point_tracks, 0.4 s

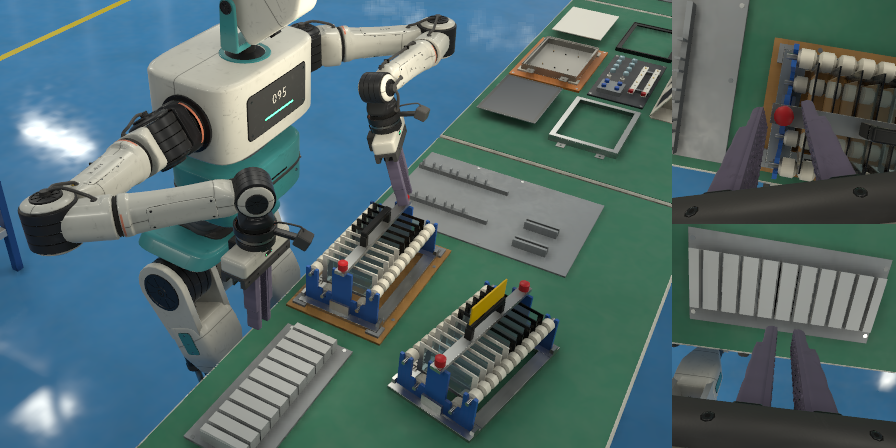R -132 159 1361, -3 80 60, -50 50 -70, 15. L 149 -66 1739, 26 81 52, -22 57 -79, 37. Base. Camera 1116, 3 -80 -60
0: (255.8, 261.6, 1.290)
1: (263.8, 309.9, 1.374)
2: (252.1, 321.8, 1.349)
10: (391.0, 145.7, 1.677)
11: (401.2, 200.2, 1.717)
12: (405.1, 186.1, 1.762)
base: (0.000, 0.000, 0.000)

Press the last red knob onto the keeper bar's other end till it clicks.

0: (255.6, 261.8, 1.290)
1: (263.8, 310.0, 1.374)
2: (252.1, 322.0, 1.349)
10: (396.4, 121.2, 1.657)
11: (406.7, 176.9, 1.697)
12: (410.4, 163.2, 1.742)
